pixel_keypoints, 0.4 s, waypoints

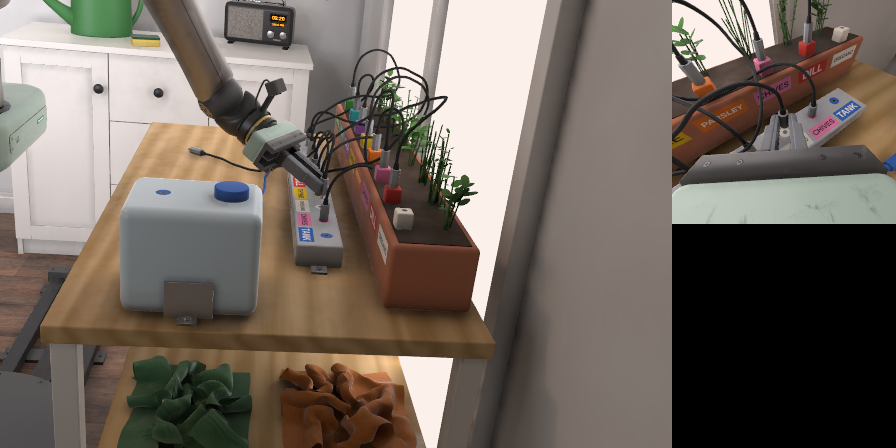R -30 -69 1214, 74 65 -16, -44 30 -85, 13. Base. Camera 470, 10 -92 -37

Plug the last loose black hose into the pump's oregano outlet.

R425376505482438498477443507 B500499500
